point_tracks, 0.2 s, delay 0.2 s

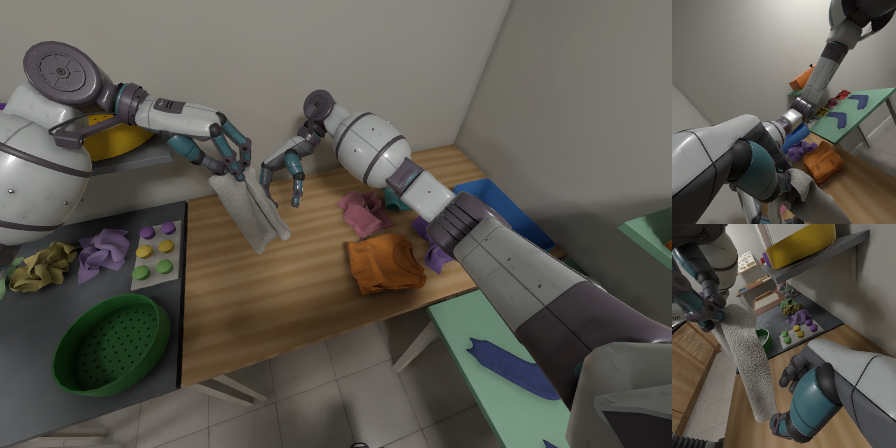R -137 -59 677, 6 100 -1, -97 6 24, 44, tips 21 26 154, 30 90 154, 6 91 155. L -203 -105 520, 35 56 75, -93 27 23, 0, tips 22 -48 153, 31 -67 156, 6 -68 151. Base. Head -7 51. Camera 695, 0 -63 -78
0: (279.5, 153.9, 0.678)
1: (293.6, 199.1, 0.669)
2: (270.7, 201.1, 0.684)
3: (0.021, 0.026, 0.154)
4: (0.030, 0.090, 0.154)
5: (0.006, 0.091, 0.155)
10: (185.7, 118.4, 0.429)
11: (228.3, 171.9, 0.522)
12: (236.9, 168.7, 0.518)
13: (0.022, -0.048, 0.153)
14: (0.031, -0.067, 0.156)
15: (0.006, -0.068, 0.151)
base: (0.000, 0.000, 0.000)
head: (-0.122, 0.894)

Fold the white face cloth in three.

0: (275.9, 155.1, 0.676)
1: (292.4, 199.5, 0.665)
2: (269.3, 202.8, 0.679)
10: (186.6, 118.7, 0.429)
11: (229.1, 172.5, 0.521)
12: (237.6, 169.5, 0.516)
13: (0.026, -0.082, 0.137)
14: (0.028, -0.038, 0.143)
15: (0.006, -0.064, 0.150)
